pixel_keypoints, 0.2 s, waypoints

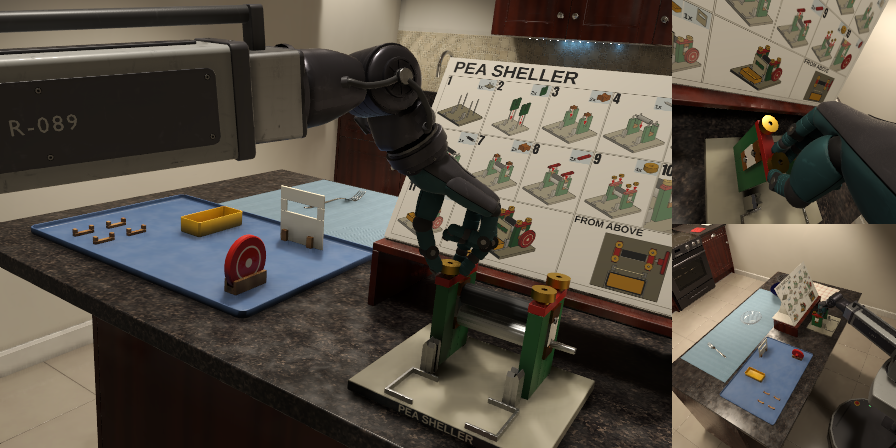R 133 44 715, -7 95 30, 97 0 23, 16, tips 15 31 121, 25 62 123, 6 62 122, -8 30 75, -17 31 66. Base. Camera 381, 7 -95 -29

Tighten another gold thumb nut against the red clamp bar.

R627403501604553506622554496t504527488i497485496m500488494r500499497l501500496 B500500500
